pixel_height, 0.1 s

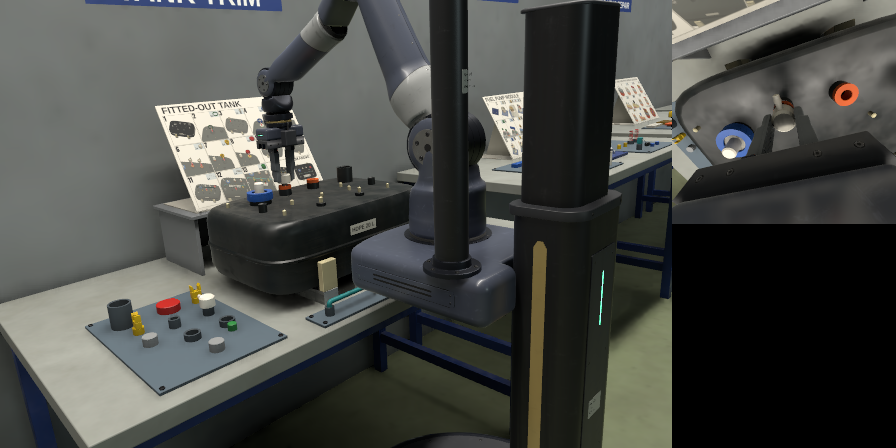R -144 215 1279, 0 100 0, 74 0 67, 30. Base. Camera 447, -2 26 96, 100 7 0

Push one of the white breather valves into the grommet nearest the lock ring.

R284180219500500500471 B500500500
